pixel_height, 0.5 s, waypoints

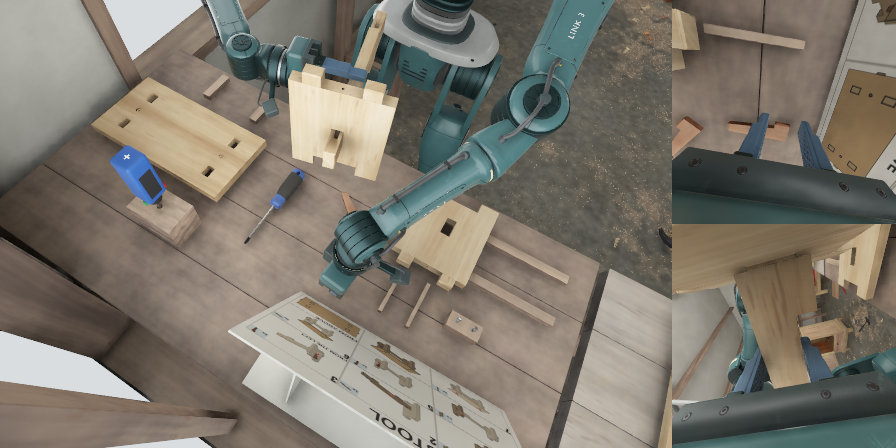R 66 501 526, 96 1 -28, -1 100 1, 44. L 53 716 246, -6 100 3, -58 -1 -81, 40. Base. Camera 750, 5 89 45, 100 -6 0

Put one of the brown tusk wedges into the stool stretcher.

R356086250498501500490 L337280015502501500500 B501500500
